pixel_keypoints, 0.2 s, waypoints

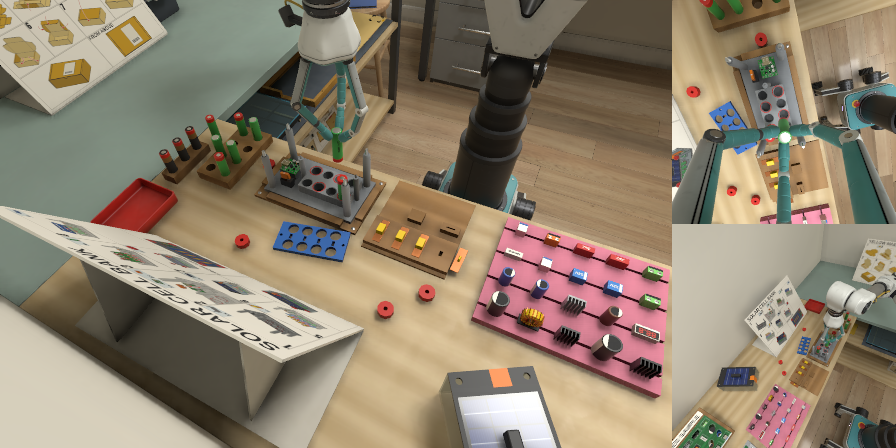R 1 -152 675, 6 60 80, 95 -27 13, 13, tips 0 -13 198, 12 7 199, -11 6 198. Base. Camera 1409, -7 -60 -79

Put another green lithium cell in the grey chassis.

R510296524508390520519385520t500508497i488492495m512495496 B500500500
